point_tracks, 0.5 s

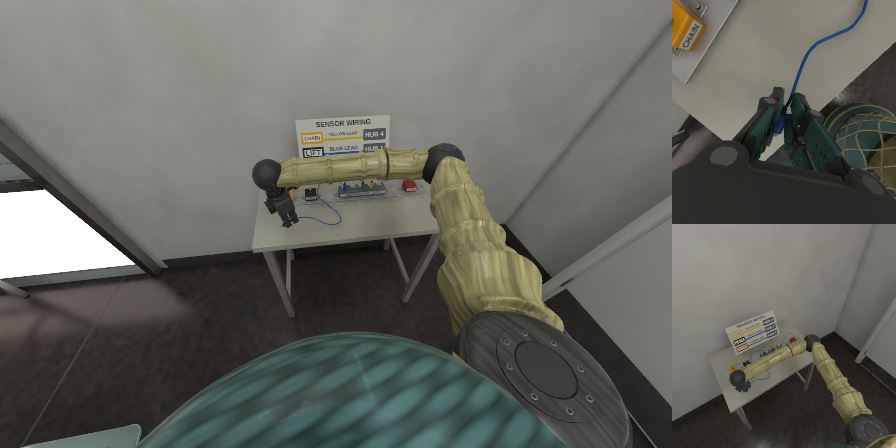R -168 -17 818, 8 51 86, 56 69 -46, 12. Base. Camera 669, 0 -68 -74
0: (279.4, 198.4, 0.716)
1: (287.0, 215.4, 0.826)
2: (291.1, 221.3, 0.811)
base: (0.000, 0.000, 0.000)

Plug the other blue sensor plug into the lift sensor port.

0: (281.1, 188.7, 0.698)
1: (290.3, 199.8, 0.816)
2: (294.2, 203.0, 0.812)
